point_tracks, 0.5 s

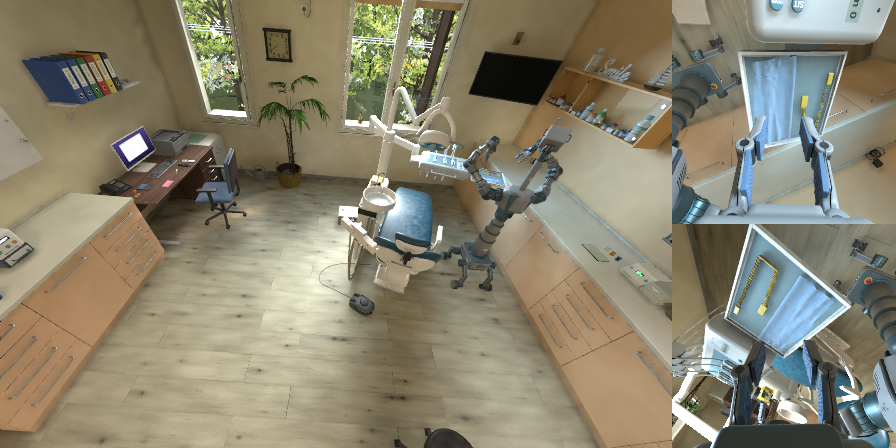R 1862 -656 2462, -37 50 79, 22 87 -44, 45. L 1551 -681 2481, 15 54 82, 34 -81 47, 38. Base. Camera 2419, 6 -73 -68
0: (528.9, 150.2, 2.367)
1: (515.4, 156.5, 2.476)
2: (518.9, 161.2, 2.447)
10: (489.9, 147.6, 2.382)
11: (485.7, 155.0, 2.495)
12: (485.4, 158.8, 2.467)
base: (0.000, 0.000, 0.000)

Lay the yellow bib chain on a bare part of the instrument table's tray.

0: (528.8, 150.2, 2.368)
1: (515.3, 156.5, 2.476)
2: (518.8, 161.2, 2.448)
10: (488.7, 146.3, 2.352)
11: (484.9, 153.5, 2.465)
12: (484.5, 157.6, 2.440)
